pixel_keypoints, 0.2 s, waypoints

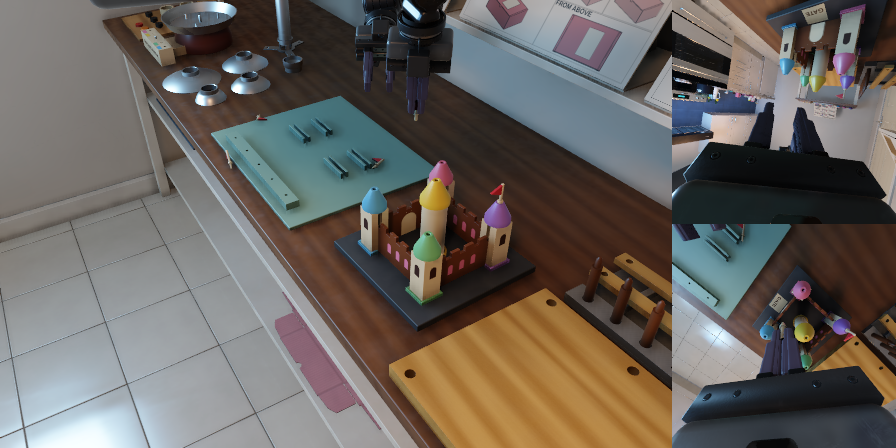R 130 -195 989, 5 68 73, 99 8 -14, 4. L 80 -264 1146, -7 89 -44, 99 3 -10, 30. Base. Camera 748, -4 -79 -61

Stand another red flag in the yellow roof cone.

R591239496581339492592343488 L544216500 B500500500
